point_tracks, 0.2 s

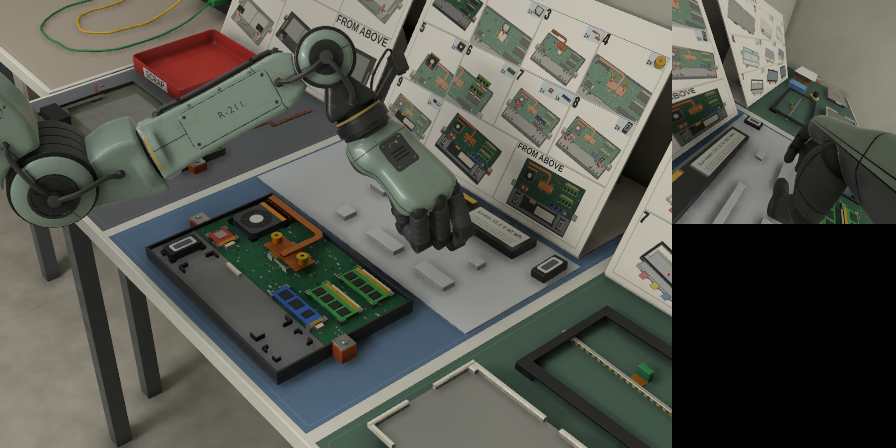R 118 17 1248, 17 73 67, 63 44 -64, 15, tips 22 33 129, 23 81 131, 7 52 89, -13 48 79. Base. Camera 790, -3 -81 -58
0: (418.9, 162.6, 1.168)
1: (420.4, 230.2, 1.259)
2: (439.6, 242.6, 1.237)
3: (0.022, 0.033, 0.129)
4: (0.023, 0.081, 0.131)
5: (0.007, 0.052, 0.089)
6: (-0.013, 0.048, 0.079)
base: (0.000, 0.000, 0.000)

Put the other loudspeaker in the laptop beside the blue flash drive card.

0: (456.1, 164.8, 1.162)
1: (456.6, 230.7, 1.255)
2: (476.8, 243.2, 1.233)
3: (0.023, 0.032, 0.129)
